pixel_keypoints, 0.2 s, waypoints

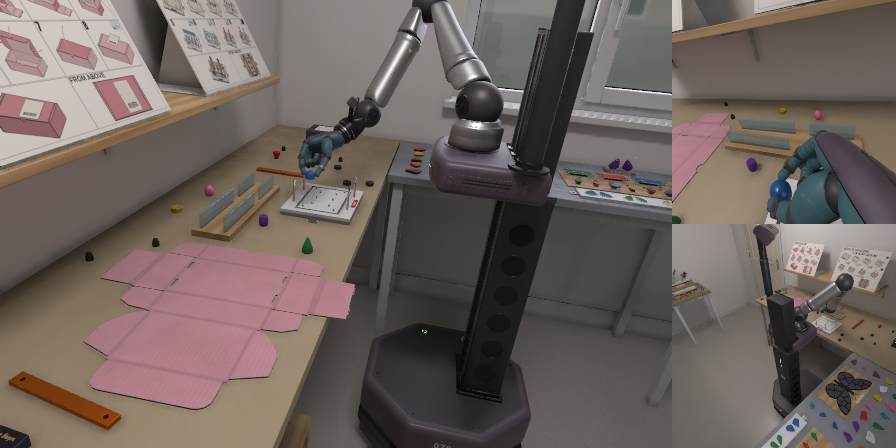R -67 -139 1237, -20 92 -34, -97 -16 16, 10, tips 15 29 125, 15 65 125, 6 44 67, -10 42 59, -22 41 54. Base. Camera 1294, 7 -91 -42

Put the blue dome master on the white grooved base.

R487375524481433525473432524t501505499i501495499m500500500l501500499 B500499500
